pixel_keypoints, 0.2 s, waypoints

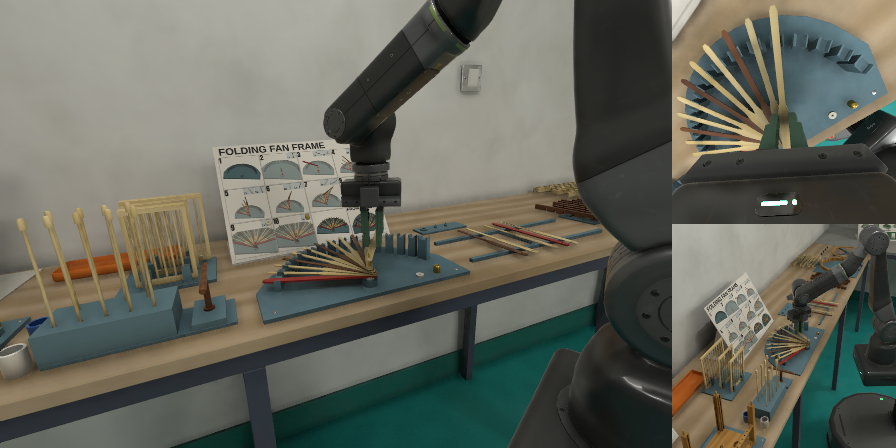R 74 32 627, 6 96 28, 98 0 -22, 13. Base. Camera 266, -6 -96 -27

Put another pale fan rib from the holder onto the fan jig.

R534442505529530504543530506 B500500500
